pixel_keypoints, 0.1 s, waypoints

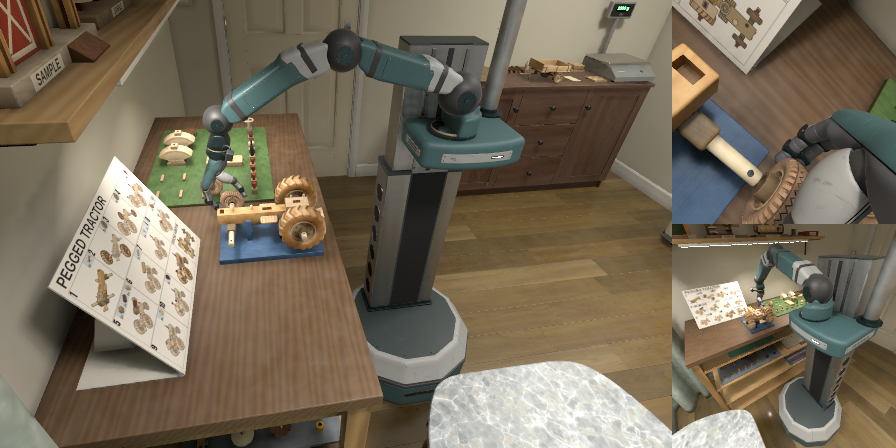R -301 -68 1181, 46 65 60, -87 47 16, 63, tips 15 7 124, 24 85 126, 6 85 125. Base. Camera 1560, 4 -80 -59

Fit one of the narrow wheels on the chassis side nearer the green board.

R368419496405456498385473496t501517499i499491500m500492499 B500500500
